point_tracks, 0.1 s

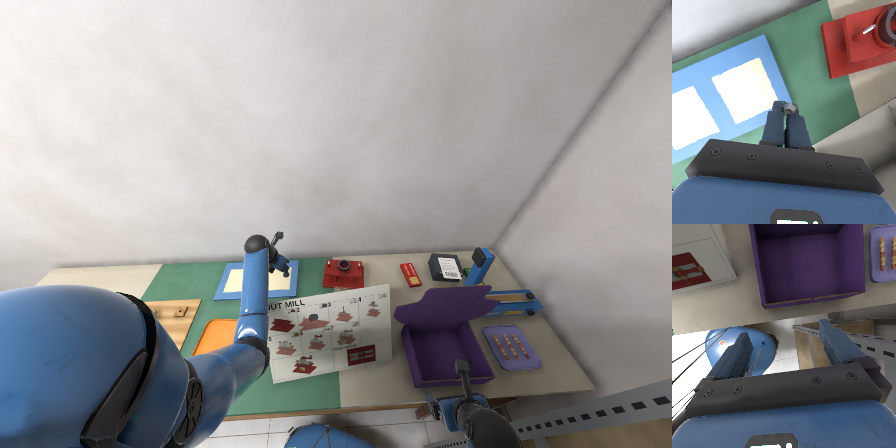R 294 452 581, 13 41 90, 98 -18 -6, 94. L -212 181 915, 19 49 85, 87 32 -38, 9. Base. Camera 1764, 0 -74 -67
0: (467.0, 414.0, 0.473)
1: (426.4, 400.5, 0.584)
2: (470.8, 394.5, 0.577)
10: (270.2, 256.6, 0.813)
11: (285.9, 268.7, 0.909)
12: (280.3, 265.9, 0.921)
base: (0.000, 0.000, 0.000)

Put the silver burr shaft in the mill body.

0: (467.0, 414.1, 0.472)
1: (426.3, 400.7, 0.584)
2: (470.8, 394.6, 0.577)
10: (282.5, 252.1, 0.821)
11: (297.2, 264.5, 0.916)
12: (293.7, 262.2, 0.925)
